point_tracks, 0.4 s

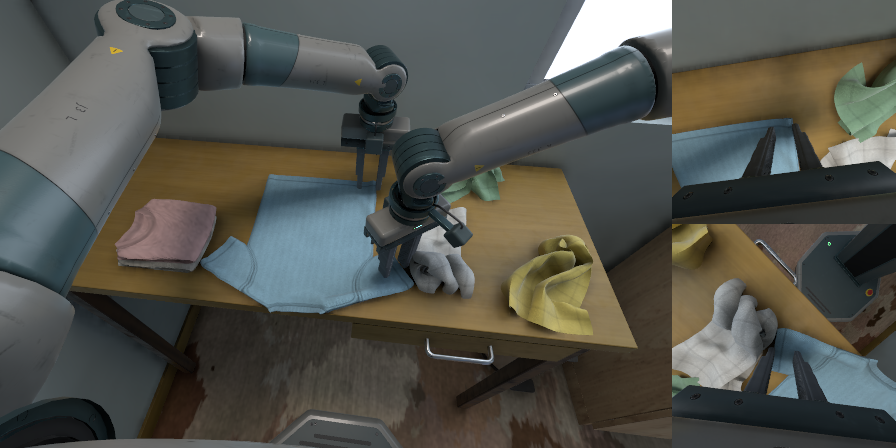R 111 78 628, 0 60 80, -88 38 -29, 34. L 77 -95 756, 0 60 80, 99 9 -7, 32. Base. Head 7 53. Camera 1414, 0 -60 -80
0: (403.6, 226.7, 0.532)
1: (404.5, 258.0, 0.636)
2: (381.3, 269.7, 0.620)
10: (373.0, 139.7, 0.660)
11: (379.4, 182.5, 0.754)
12: (357.0, 180.6, 0.758)
base: (0.000, 0.000, 0.000)
head: (0.122, 0.920)

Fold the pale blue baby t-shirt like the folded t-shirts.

0: (402.8, 226.6, 0.532)
1: (403.8, 257.8, 0.636)
2: (380.6, 269.6, 0.621)
10: (372.2, 139.7, 0.661)
11: (378.9, 182.5, 0.755)
12: (356.5, 180.7, 0.759)
head: (0.120, 0.919)
